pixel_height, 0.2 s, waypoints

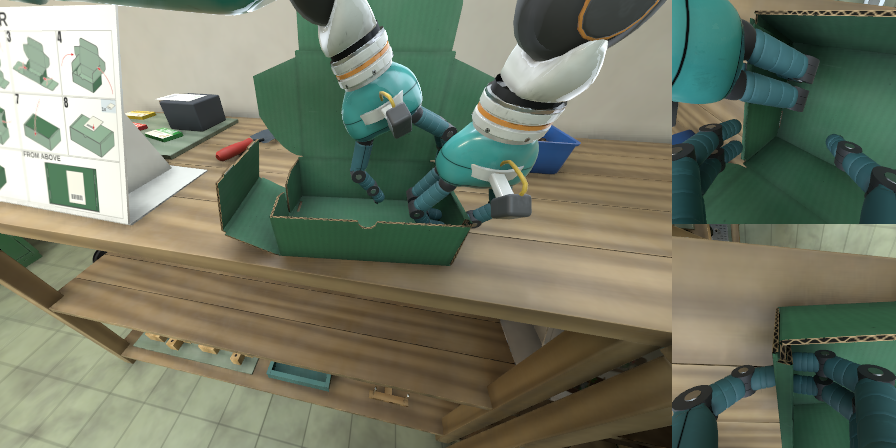R 152 211 246, 0 98 21, -100 -2 7, 6, tips 0 -12 128, 12 12 130, -12 11 131. L 106 165 297, 50 87 6, -86 50 -6, 83, tips 0 51 146, 12 -50 147, -12 -49 146. Base. Head 4 40. Camera 240, 0 65 76, 100 0 0

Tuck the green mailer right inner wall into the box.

R442226026500500500507t500496500i500504500m500504500 L408178074500500500501t500500500i500500500m500500500 B500500500 E500499
